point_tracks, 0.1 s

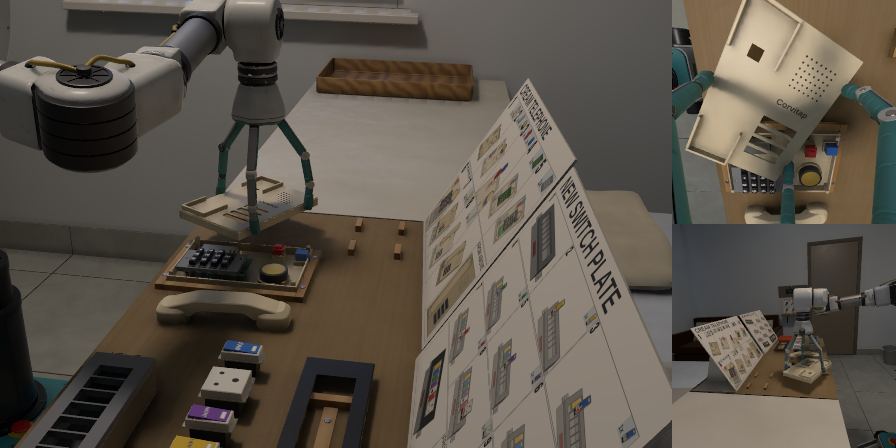R -121 -28 1201, -1 92 39, 80 25 -55, 152, tips 0 -94 199, 63 44 203, -63 44 203. Camera 1295, 2 -92 -40
0: (258.5, 134.0, 1.154)
1: (222.9, 193.5, 1.249)
2: (301.5, 218.4, 1.154)
3: (0.000, -0.094, 0.199)
4: (0.063, 0.044, 0.203)
5: (-0.063, 0.044, 0.203)

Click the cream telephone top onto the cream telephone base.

0: (247.7, 147.5, 1.089)
1: (237.3, 204.8, 1.203)
2: (263.3, 242.8, 1.068)
3: (0.000, -0.069, 0.204)
4: (0.049, 0.028, 0.206)
5: (-0.049, 0.028, 0.206)
